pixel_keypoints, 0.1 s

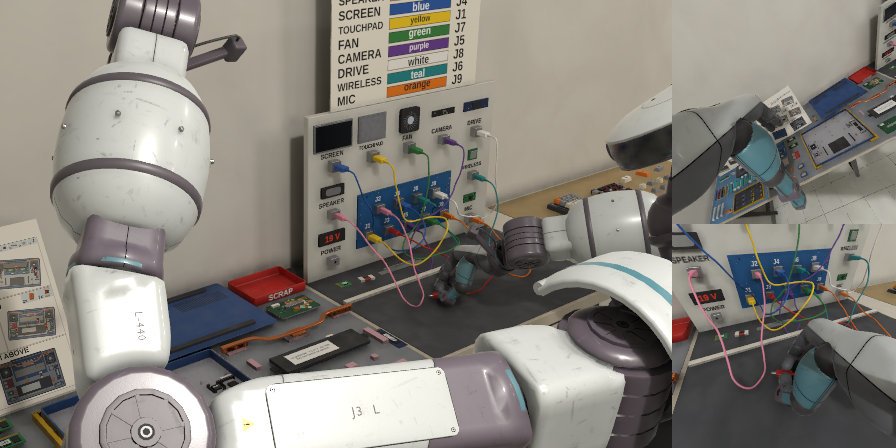R 215 151 1981, -56 77 31, -2 -39 92, 0, tips 25 43 133, 27 70 135, 9 56 79. L -247 -40 1167, -1 93 38, 63 30 -72, 119, tips 21 14 152, 30 -130 154, 6 -130 154. Base. Camera 887, 1 -93 -38

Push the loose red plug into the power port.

R642544492607614492605607492t500504499i501495498m500500500 L291306500 B500500500
